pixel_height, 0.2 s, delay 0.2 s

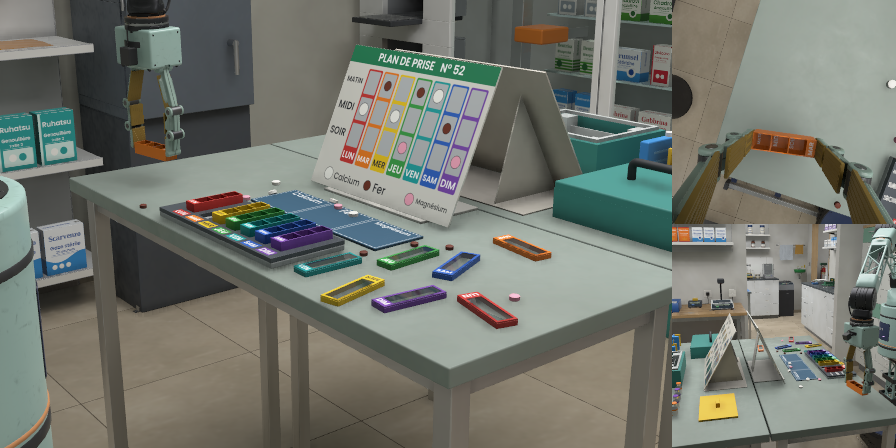R -387 460 2055, 0 100 2, 74 2 -68, 105. Base. Camera 546, 0 30 95, 100 1 0

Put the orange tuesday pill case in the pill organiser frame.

R172149087497554501491 B500500500
